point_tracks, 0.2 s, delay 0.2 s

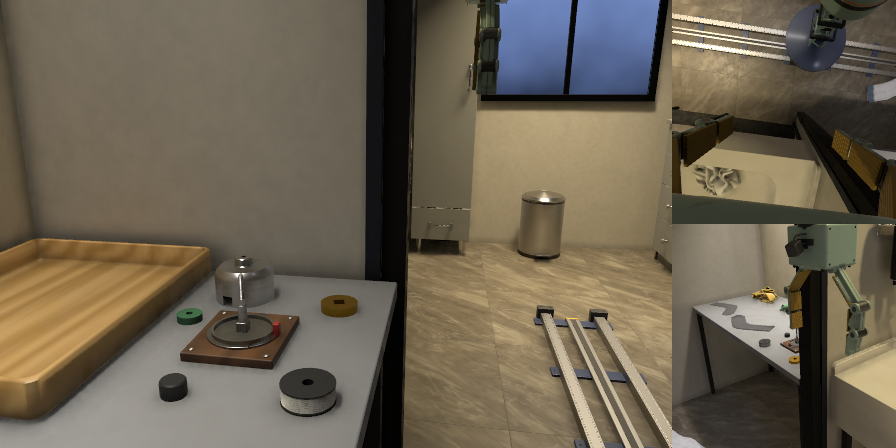R 274 -246 1066, 1 97 26, -19 26 -95, 176. Base. Camera 1108, -1 -96 -26
0: (486.0, 23.4, 1.035)
1: (479.4, 89.5, 1.159)
2: (485.1, 93.6, 0.973)
base: (0.000, 0.000, 0.000)

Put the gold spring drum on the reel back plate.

0: (486.0, 23.3, 1.034)
1: (479.4, 89.3, 1.159)
2: (485.1, 93.7, 0.973)
base: (0.000, 0.113, -0.001)
